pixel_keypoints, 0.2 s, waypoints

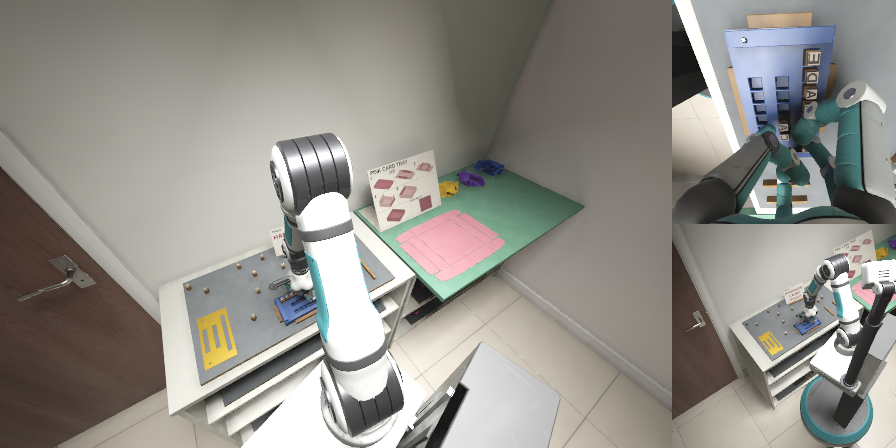R -110 250 901, 2 73 68, 42 -63 66, 32, tips 0 28 100, 25 -8 109, 11 13 147, -16 22 108, -16 -7 146. Base. Camera 854, 0 -74 -67

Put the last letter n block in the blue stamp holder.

R466560482465602479474581488t500500500i500501501m501502500r500500500l500501501 B500500500
